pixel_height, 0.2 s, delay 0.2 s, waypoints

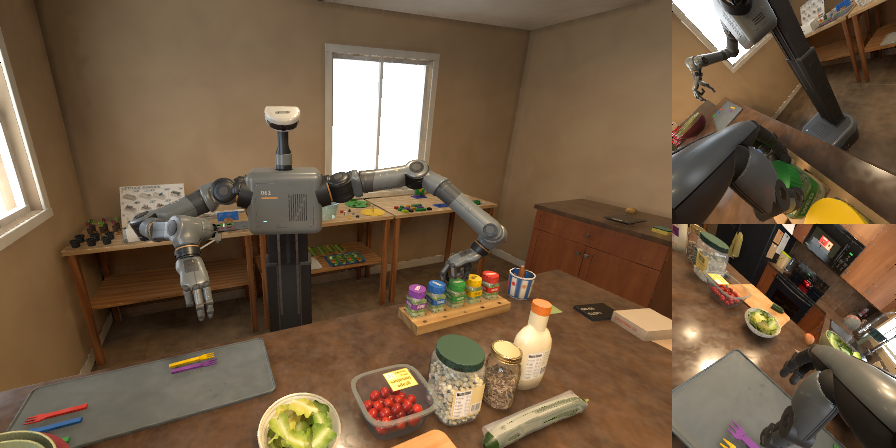R -355 496 765, 1 100 -1, 47 -1 -88, 70, tips 17 3 124, 27 90 125, 6 90 125, -13 40 67. L 449 575 1071, 0 100 0, 100 0 -4, 39, tips 21 -18 123, 25 -67 123, 6 -81 125, -14 -43 57. Base. Camera 701, 0 32 95, 100 -1 0

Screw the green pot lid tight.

R202306204501501500501t500500500i500500500m500500500r500500500 L455281125499499500530t493516500i502477501m500494499r500503508 B500500499
